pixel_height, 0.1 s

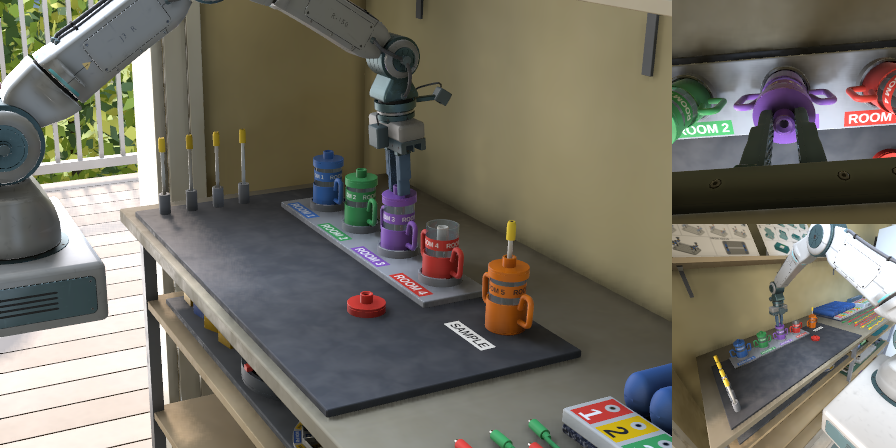R 110 513 1693, 7 100 3, 44 0 -90, 19. Base. Camera 656, 0 33 95, 100 0 0

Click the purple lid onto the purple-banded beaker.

R399189135497500506492 B500500500
